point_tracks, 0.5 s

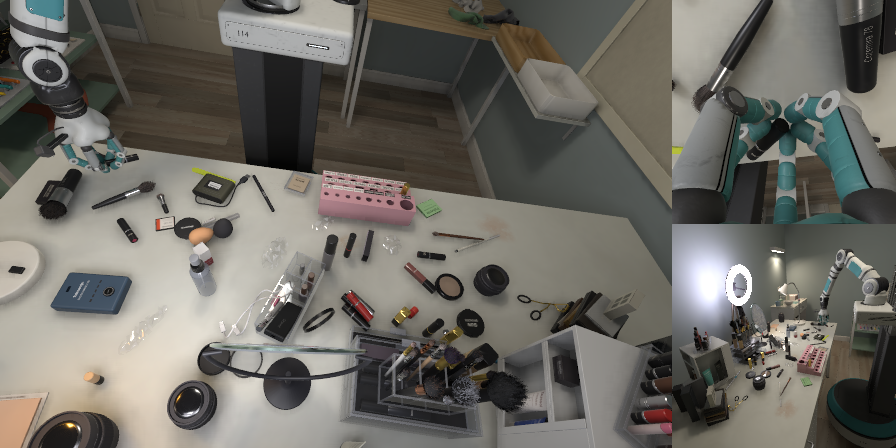R -570 -149 762, -13 58 80, -38 -78 50, 18, tips 0 -18 143, 14 -4 142, 9 12 141, -7 17 143, -17 -10 144. Base. Camera 661, 14 -59 -80
0: (78.3, 121.4, 0.666)
1: (104.3, 167.8, 0.753)
2: (104.3, 157.3, 0.772)
3: (0.000, -0.018, 0.143)
4: (0.014, -0.004, 0.142)
5: (0.009, 0.012, 0.141)
6: (-0.007, 0.017, 0.143)
7: (-0.017, -0.010, 0.144)
base: (0.000, 0.000, 0.000)

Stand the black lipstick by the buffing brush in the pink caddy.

0: (125.4, 138.6, 0.649)
1: (154.1, 174.5, 0.755)
2: (143.0, 167.6, 0.758)
4: (0.014, -0.005, 0.142)
6: (-0.008, 0.011, 0.141)
7: (-0.014, -0.005, 0.142)
